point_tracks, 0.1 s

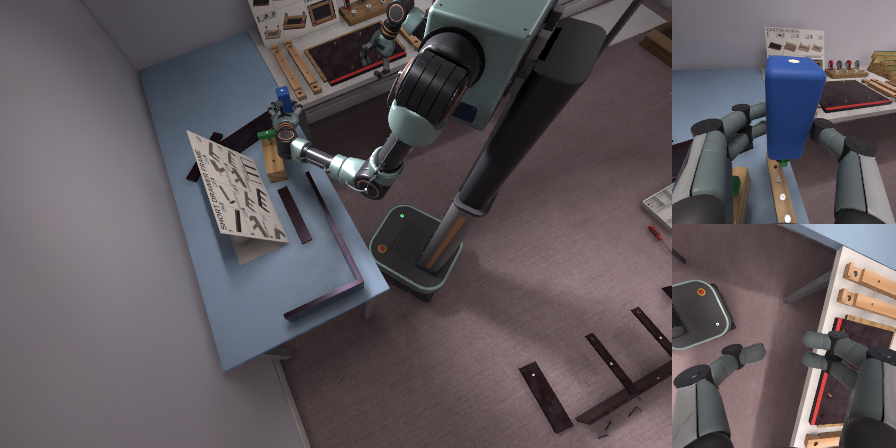R 129 -578 1153, -30 37 88, -64 -76 10, 36, tips 0 -27 130, 12 26 130, -12 26 130. L -184 -431 1112, -13 -78 62, 98 -18 -2, 35, tips 0 29 146, 12 -23 144, -12 -23 145. Base. Camera 1043, -7 -41 -91
0: (383.3, 40.3, 1.047)
1: (374.3, 74.1, 1.150)
2: (364.5, 63.6, 1.156)
3: (0.000, -0.027, 0.130)
4: (0.012, 0.026, 0.130)
5: (-0.012, 0.026, 0.130)
10: (285.1, 122.8, 1.038)
11: (291.6, 102.3, 1.111)
12: (276.7, 105.1, 1.112)
13: (0.000, 0.029, 0.146)
14: (0.012, -0.023, 0.144)
15: (-0.012, -0.023, 0.145)
base: (0.000, 0.000, 0.000)

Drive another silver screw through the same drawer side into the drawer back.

0: (383.2, 40.3, 1.047)
1: (374.2, 74.2, 1.150)
2: (364.4, 63.6, 1.156)
4: (0.012, 0.027, 0.130)
10: (285.1, 122.8, 1.038)
11: (289.5, 102.7, 1.111)
12: (278.6, 104.8, 1.112)
13: (0.000, -0.011, 0.128)
14: (0.012, 0.010, 0.128)
15: (-0.012, 0.010, 0.129)
